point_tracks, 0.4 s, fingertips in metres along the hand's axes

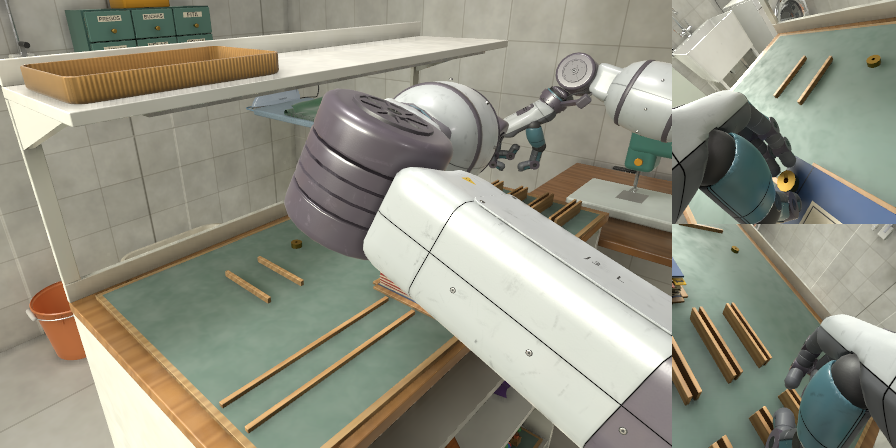R 422 -130 1166, 2 90 43, -97 -9 24, 14, tips 24 34 133, 26 82 135, 9 54 93. L 116 52 886, 3 90 44, 98 -12 18, 28, tips 21 -33 153, 34 -82 154, 9 -82 154. Base. Camera 519, -2 -90 -43
0: (516.7, 119.9, 1.114)
1: (516.9, 169.8, 1.162)
2: (502.3, 168.9, 1.170)
3 thumb: (0.024, 0.034, 0.133)
4 index: (0.026, 0.082, 0.135)
5 middle: (0.009, 0.054, 0.093)
10: (399.8, 190.7, 0.833)
11: (410.6, 249.5, 0.890)
12: (385.5, 253.1, 0.882)
13 thumb: (0.021, -0.033, 0.153)
14 index: (0.034, -0.082, 0.154)
15 middle: (0.009, -0.082, 0.154)
base: (0.000, 0.000, 0.000)

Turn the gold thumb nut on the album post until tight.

0: (517.0, 120.1, 1.114)
1: (517.2, 169.9, 1.162)
2: (502.5, 169.0, 1.170)
3 thumb: (0.025, 0.034, 0.133)
10: (400.4, 191.5, 0.835)
11: (403.8, 247.0, 0.905)
12: (392.2, 258.1, 0.868)
15 middle: (0.009, -0.082, 0.155)
